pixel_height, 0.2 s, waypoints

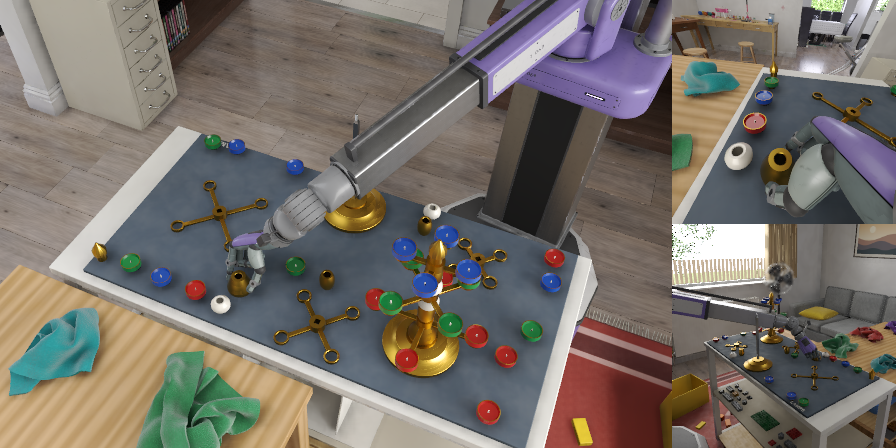R -194 1135 824, -21 86 -47, -78 14 61, 21, tips 15 20 122, 16 79 123, 7 31 72, -8 28 67, -17 31 58. Base. Camera 1163, 0 76 65, 100 0 0

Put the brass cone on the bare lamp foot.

R242271065500498500485t503532488i503463492m500500498r500500498l500500499 B500500500
